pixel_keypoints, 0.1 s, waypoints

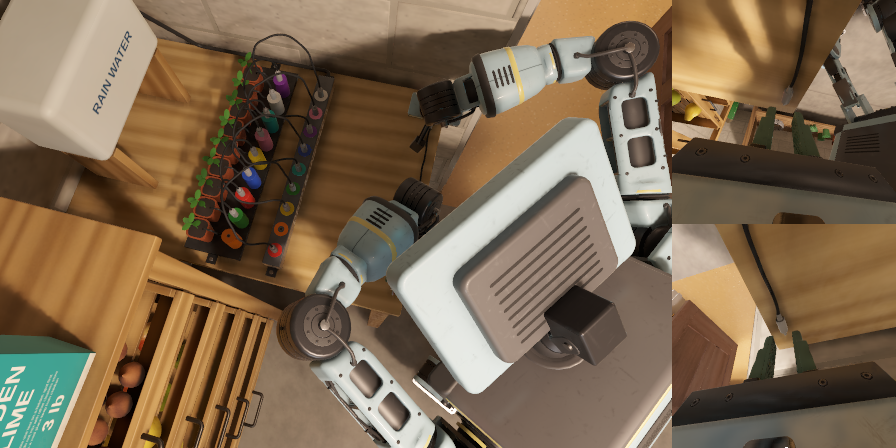R 230 -258 1076, 16 -13 98, -96 -24 13, 24. L 131 114 978, -10 75 65, 97 22 -11, 24. Base. Camera 1030, -5 -26 -96

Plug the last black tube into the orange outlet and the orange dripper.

R598329505605339504587333504 L571518506568584505549575505 B500500500
